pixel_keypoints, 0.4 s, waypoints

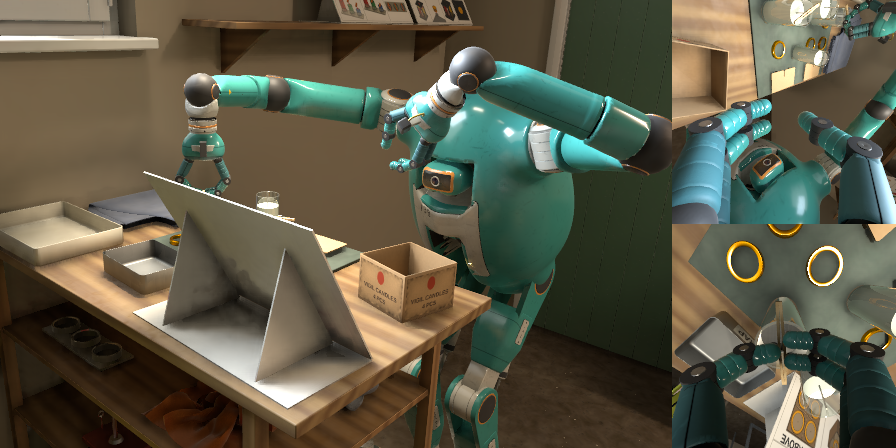R -293 -60 1407, -4 95 32, 98 -3 19, 2, tips 0 -12 129, 12 7 130, -12 7 130. L 108 -132 1168, -46 46 76, -52 -83 20, 26, tips 0 23 145, 12 -21 147, -12 -21 147. Base. Camera 546, 4 -95 -32

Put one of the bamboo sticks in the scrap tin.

R366360488362441488369440490t500503499i500498499m500497498 L593335500549376500564410499t500500500i500500500m500500500 B500500500
